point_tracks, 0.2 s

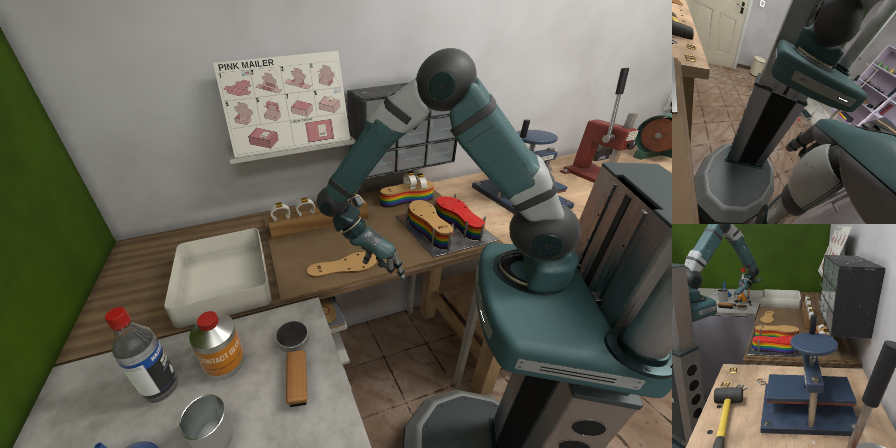R 128 118 857, 19 72 66, 79 29 -55, 69, tips 15 -11 123, 15 104 124, 6 43 74. Base. Camera 1581, -6 -84 -54
0: (378.1, 235.8, 0.777)
1: (368.8, 261.0, 0.881)
2: (397.6, 273.1, 0.832)
3: (0.015, -0.011, 0.123)
4: (0.015, 0.104, 0.124)
5: (0.006, 0.043, 0.074)
base: (0.000, 0.000, 0.000)

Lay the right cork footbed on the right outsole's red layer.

0: (378.4, 235.8, 0.777)
1: (369.0, 260.9, 0.881)
2: (397.9, 273.0, 0.833)
3: (0.015, -0.011, 0.124)
5: (0.007, 0.043, 0.074)
base: (0.052, -0.003, -0.107)
